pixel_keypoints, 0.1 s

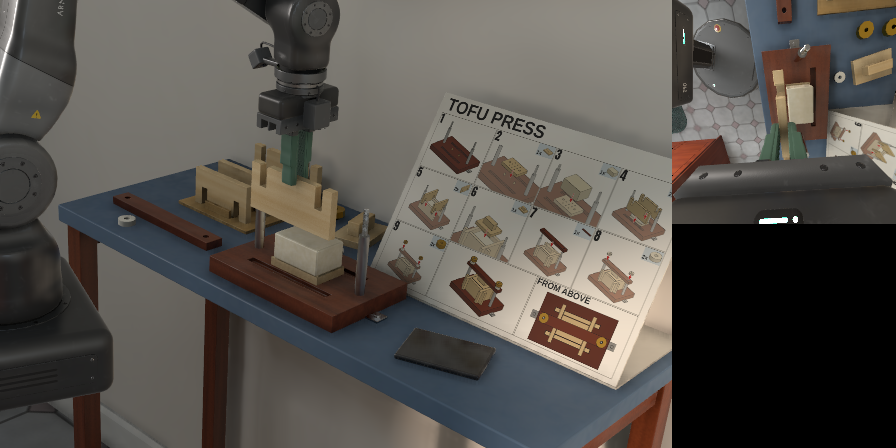R -57 -69 1481, -7 92 39, 68 -25 69, 11. Camera 698, 7 -92 -39

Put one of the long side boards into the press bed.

R461341511451467513462462508
